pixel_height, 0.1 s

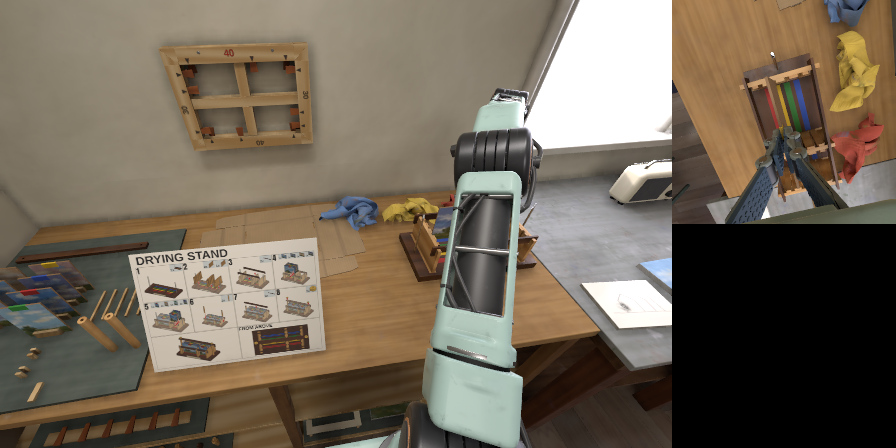R 386 514 662, 1 100 1, -14 -1 99, 3. Base. Camera 746, 0 67 75, 100 0 0

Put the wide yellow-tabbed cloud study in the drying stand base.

R466211202500500501497 B500500500
